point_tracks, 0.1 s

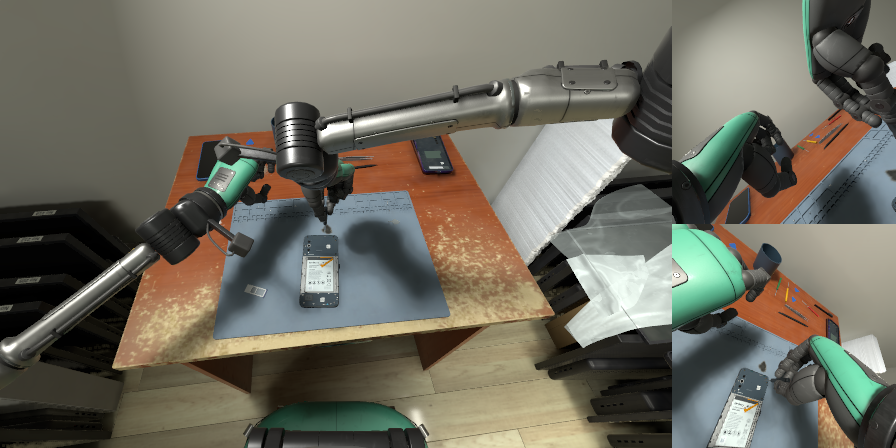R -24 -25 509, 6 70 71, 18 -71 68, 1, tips 14 35 124, 21 51 124, 4 51 123, -9 33 67, -19 34 62. L -129 -90 556, 33 -7 94, -27 95 17, 11, tips 17 -29 106, 18 -65 108, 7 -44 74, -10 -40 66, -21 -39 60. Base. Head 0 44. Camera 1259, 0 -60 -80
0: (314.9, 151.4, 0.424)
1: (320.8, 213.5, 0.502)
2: (323.3, 205.7, 0.516)
3: (0.014, 0.035, 0.124)
4: (0.021, 0.051, 0.124)
5: (0.004, 0.051, 0.123)
6: (-0.009, 0.033, 0.067)
7: (-0.019, 0.034, 0.062)
10: (228.5, 171.6, 0.443)
11: (268.3, 185.3, 0.559)
12: (271.9, 170.3, 0.554)
13: (0.017, -0.029, 0.106)
14: (0.018, -0.065, 0.108)
15: (0.007, -0.044, 0.074)
16: (-0.010, -0.040, 0.066)
17: (-0.021, -0.039, 0.060)
base: (0.000, 0.000, 0.000)
head: (0.002, 0.766)

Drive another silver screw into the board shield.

0: (343.8, 154.3, 0.423)
1: (332.8, 214.8, 0.502)
2: (334.1, 207.4, 0.516)
3: (0.013, 0.040, 0.123)
5: (0.004, 0.048, 0.121)
6: (-0.009, 0.032, 0.068)
7: (-0.019, 0.033, 0.063)
10: (242.1, 173.1, 0.439)
11: (285.2, 195.5, 0.547)
12: (288.1, 179.9, 0.547)
13: (0.017, -0.028, 0.106)
head: (0.004, 0.766)
